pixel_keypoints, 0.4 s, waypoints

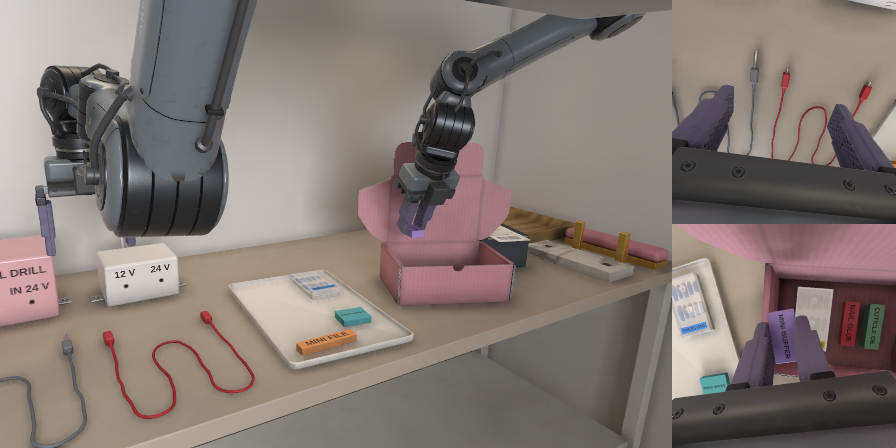R 142 -1 946, -19 76 61, 92 -7 38, 25. L -356 24 737, -3 96 27, 86 -11 50, 94. Base. Camera 380, 3 -97 -26

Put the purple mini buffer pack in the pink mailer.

R592432513570509521590509509 L248401500 B500500500
